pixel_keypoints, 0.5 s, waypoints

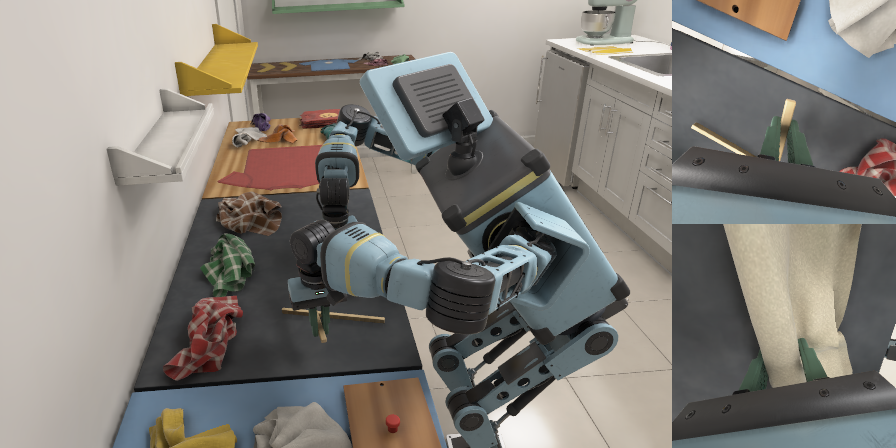R 4 100 1487, 3 88 48, 97 -15 20, 38. L -33 218 1140, 4 88 47, -97 15 -19, 11. Base. Camera 1600, -4 -88 -46

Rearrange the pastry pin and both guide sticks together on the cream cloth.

R497498500490558501508554500 L480582500477656501489652500 B500500500
